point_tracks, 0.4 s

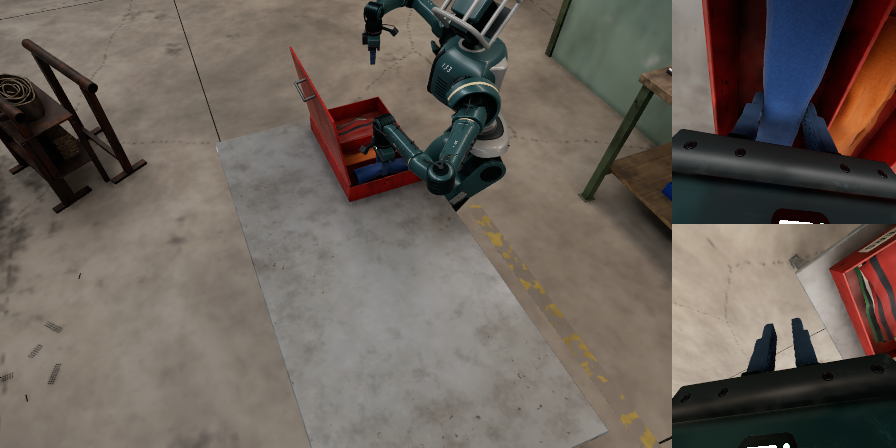R 154 -691 1995, 3 62 78, 0 78 -62, 20. L 171 -211 1774, 3 62 79, -33 -74 59, 44. Base. Camera 1319, -3 -62 -78
0: (372.7, 31.7, 1.901)
1: (371.4, 55.8, 2.008)
2: (371.9, 61.2, 1.983)
10: (382.2, 142.4, 1.680)
11: (377.4, 160.8, 1.793)
12: (384.0, 172.3, 1.755)
base: (0.000, 0.000, 0.000)

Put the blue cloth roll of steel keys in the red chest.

0: (372.7, 31.6, 1.901)
1: (371.5, 55.7, 2.008)
2: (372.0, 61.1, 1.983)
10: (382.6, 146.5, 1.688)
11: (378.2, 165.3, 1.799)
12: (383.9, 175.2, 1.766)
